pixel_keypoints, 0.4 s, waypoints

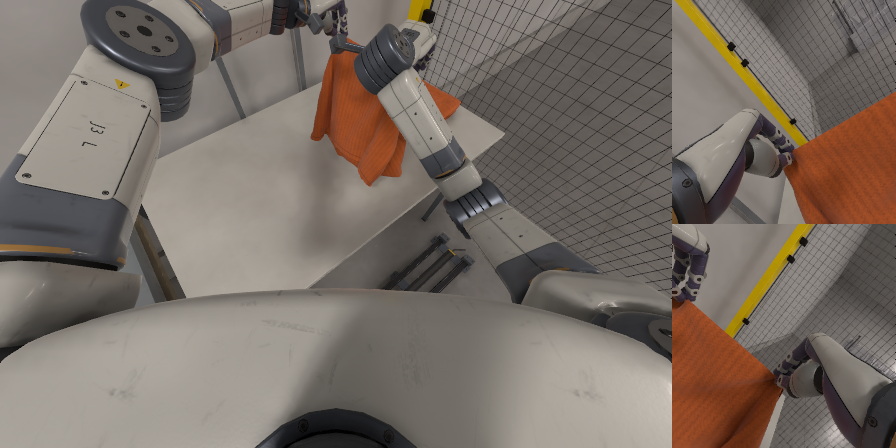R 162 -374 528, 29 -7 95, 41 -89 -20, 0, tips 14 41 124, 22 50 126, 5 51 126, -13 47 122, -28 49 109. L 16 -513 599, 40 0 91, -57 78 25, 0, tips 15 -38 124, 21 -50 126, 8 -50 126, -13 -47 121, -28 -49 110. Base. Head 0 63. Camera 1515, 0 -45 -89

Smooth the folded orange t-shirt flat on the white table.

R567204497565269497569256497t506534481i496478489m499489494r500500500l500501500 L483150496502219497506207497t504467484i497521489m497511493r500500500l500500500 B552435500 E500499
